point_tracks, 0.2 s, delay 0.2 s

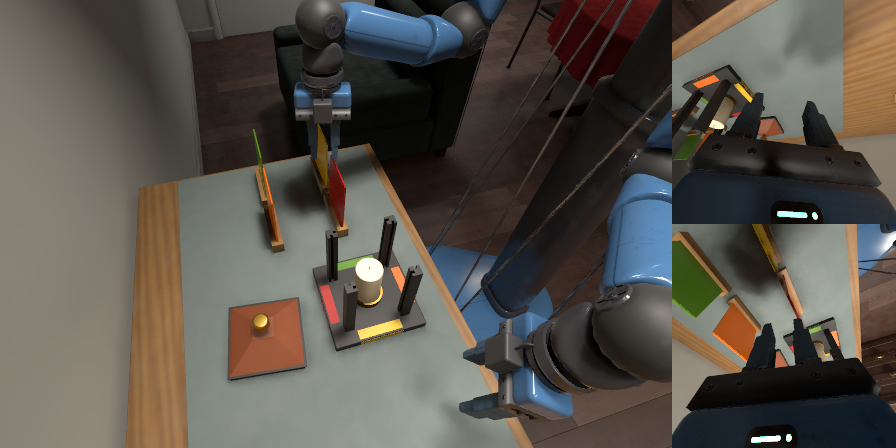R -22 -141 716, 1 73 68, 100 -1 1, 28. L 178 201 477, -32 52 79, -28 75 -60, 56. Base. Camera 661, 0 -63 -78
0: (321.6, 87.5, 0.634)
1: (311.0, 149.1, 0.716)
2: (335.9, 148.8, 0.716)
10: (548.2, 359.5, 0.381)
11: (473.4, 412.6, 0.454)
12: (476.4, 352.4, 0.499)
base: (0.000, 0.000, 0.000)

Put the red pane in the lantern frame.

0: (331.0, 101.1, 0.639)
1: (322.0, 163.4, 0.715)
2: (346.1, 159.2, 0.723)
10: (553.1, 362.4, 0.381)
11: (476.6, 414.2, 0.454)
12: (480.4, 354.2, 0.499)
